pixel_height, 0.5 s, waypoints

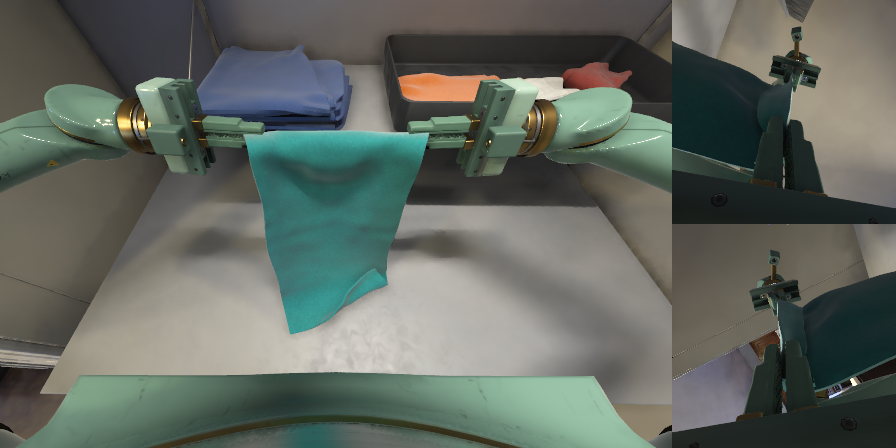R 108 203 281, -100 6 2, 6 97 -23, 5. L -109 205 283, 100 7 -1, 7 -97 24, 4. Base. Head 0 56. Camera 562, 0 83 56, 100 0 0

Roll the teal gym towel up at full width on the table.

R417129365458502501501 L254129363458497501496 E501500
